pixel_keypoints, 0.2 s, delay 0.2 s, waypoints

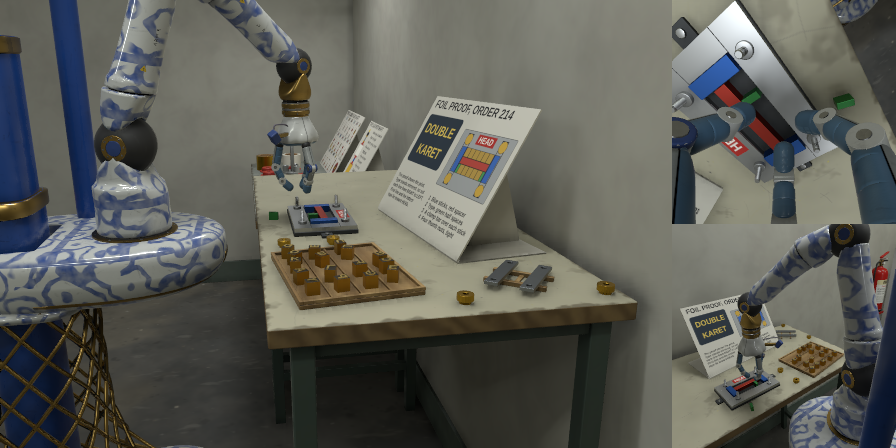R -82 -88 1344, 2 96 28, -54 -22 81, 32, tips 0 -34 147, 17 9 147, -16 9 147. Base. Camera 359, -2 -96 -26

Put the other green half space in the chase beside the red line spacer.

R450356511449440510455434510t500499500i500500500m499501500 B500500500
